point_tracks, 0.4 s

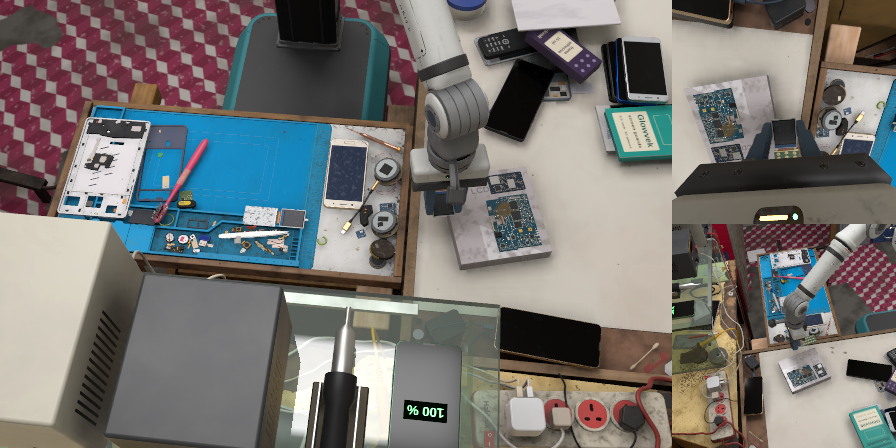R 171 -30 1179, 4 55 83, -100 8 -1, 34. Camera 1115, -3 -47 -88
0: (449.1, 156.5, 1.080)
1: (459.6, 202.6, 1.179)
2: (425.6, 205.4, 1.179)

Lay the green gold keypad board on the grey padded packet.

0: (481.4, 169.2, 1.085)
1: (488.6, 213.4, 1.185)
2: (457.4, 217.9, 1.183)
